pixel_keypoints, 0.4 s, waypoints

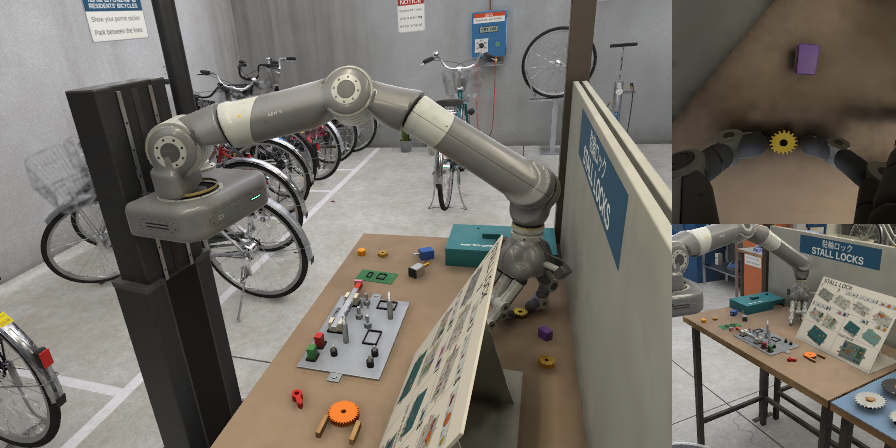R 384 188 1013, 6 93 36, -92 19 -35, 34, tips 0 -30 158, 30 125 157, 0 27 160, -30 123 159. Base. Camera 599, -10 -92 -38

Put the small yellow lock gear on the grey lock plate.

R686556500690628499672637502t500504501i500499501m500495500r500502498 B500500500
